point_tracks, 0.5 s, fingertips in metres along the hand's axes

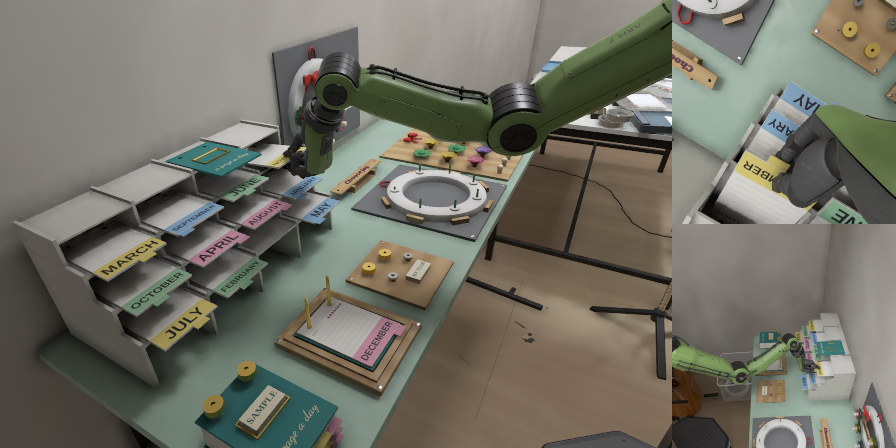R -90 -132 847, -73 4 69, 37 86 34, 0, tips 15 41 123, 24 52 125, 6 52 125, -10 41 61. Base. Camera 518, -5 -85 -53
0: (333.2, 146.3, 0.765)
1: (287.2, 151.5, 0.843)
2: (291.3, 160.8, 0.850)
3 thumb: (0.015, 0.041, 0.123)
4 index: (0.024, 0.052, 0.125)
5 middle: (0.006, 0.052, 0.125)
6 ring: (-0.010, 0.041, 0.061)
base: (0.000, 0.000, 0.000)

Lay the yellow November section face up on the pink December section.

0: (396.7, 145.8, 0.700)
1: (341.5, 149.4, 0.781)
2: (345.2, 159.6, 0.788)
3 thumb: (0.025, 0.090, 0.082)
4 index: (0.015, 0.021, 0.105)
5 middle: (0.003, 0.025, 0.104)
6 ring: (-0.010, 0.042, 0.058)
